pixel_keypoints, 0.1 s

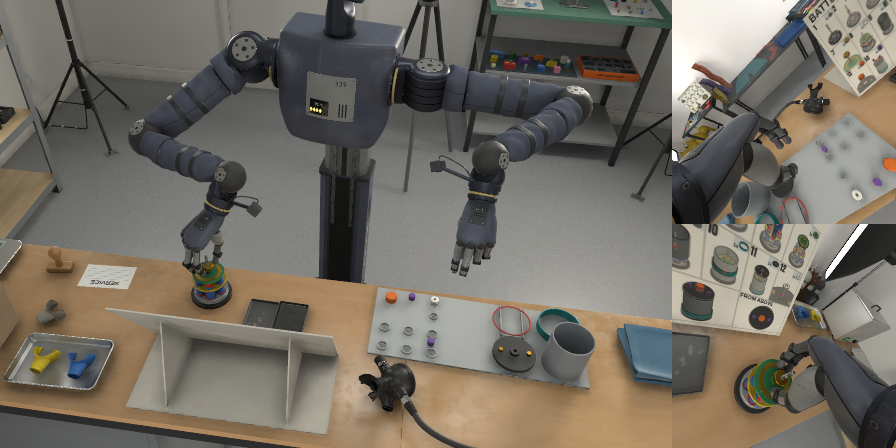R -303 96 1406, -3 75 66, -67 48 -57, 30, tips 15 24 124, 24 70 125, 6 70 125, -9 39 62, -21 39 56. L 263 78 1254, -3 75 66, 27 -63 73, 31, tips 15 -24 125, 24 -70 126, 6 -70 125, -10 -40 66, -21 -39 59. Base. Camera 1112, 3 -75 -66

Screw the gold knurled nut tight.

R366503500380549502363570497t500500500i500500500m500500501r499500502l500500502 L633489500624543498621564502m500500500r500499500l500500500 B500500500
